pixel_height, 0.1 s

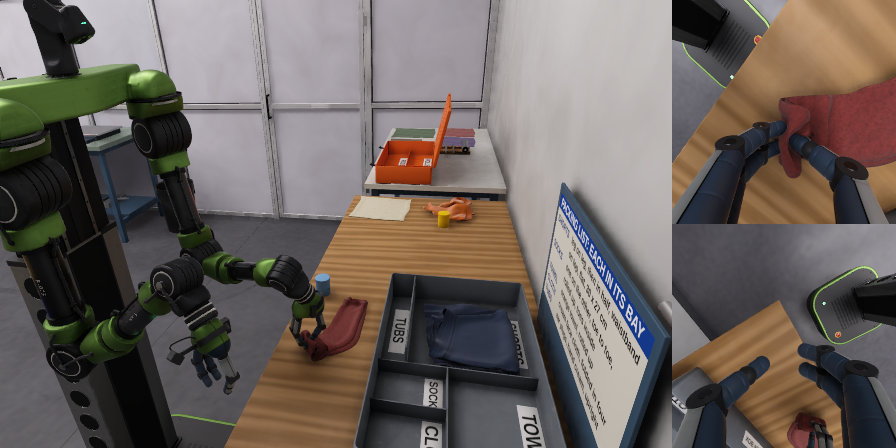R -269 657 667, 0 100 0, -79 0 62, 30, tips 0 -24 145, 12 23 147, -12 23 146. L -122 807 964, -12 99 -5, 90 13 41, 2, tips 0 14 145, 12 -6 147, -12 -6 148. Base. Camera 849, -2 42 91, 100 5 0

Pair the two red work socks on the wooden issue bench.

R219381192t500500500i500501500m500501500 L308338046492500519498t500473486i500520489m500523488 B500500500
